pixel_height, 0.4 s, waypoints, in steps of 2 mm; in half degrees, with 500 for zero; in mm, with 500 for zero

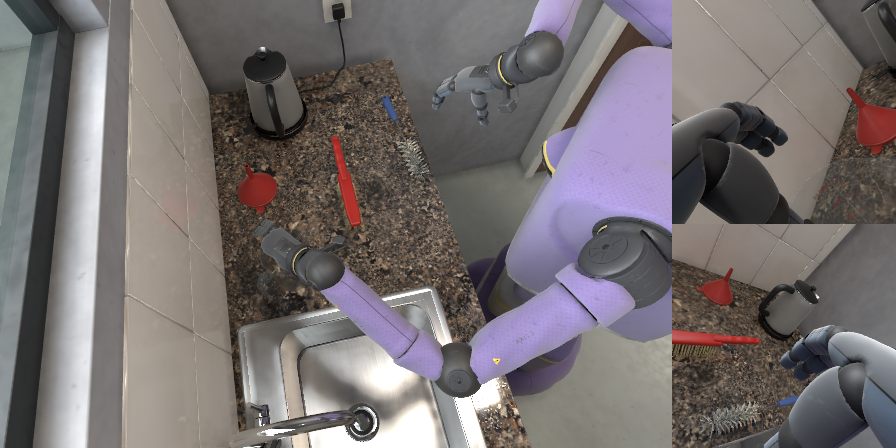R 207 719 606, 0 100 0, -83 0 55, 83, tips 17 -11 104, 26 92 107, 7 92 107. L -194 867 379, -33 91 25, 73 41 -55, 83, tips 17 10 104, 26 -91 107, 7 -91 107. Camera 1971, -7 90 44, 100 7 0

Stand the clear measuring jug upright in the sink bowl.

R460109626 L296257544500499501466t500480501i500521500m500521500
